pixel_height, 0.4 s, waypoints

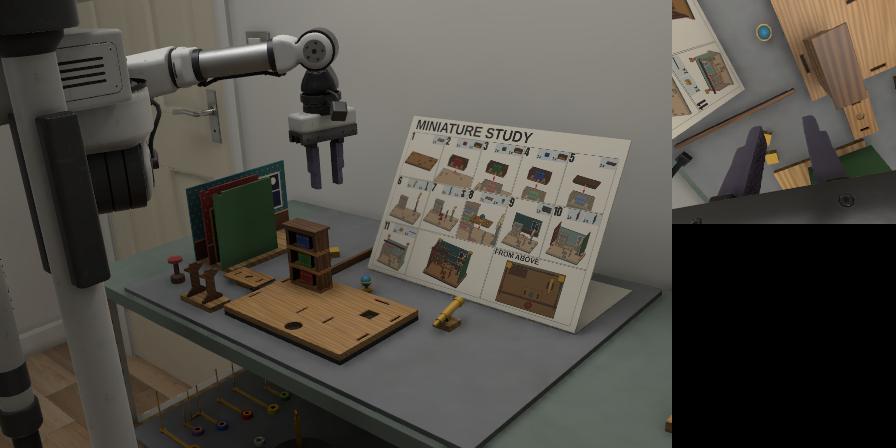R -39 343 1228, 0 100 0, -83 0 -56, 34. Base. Camera 543, -2 33 94, 100 7 0

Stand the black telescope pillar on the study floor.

R360166192501559500500 B500500500
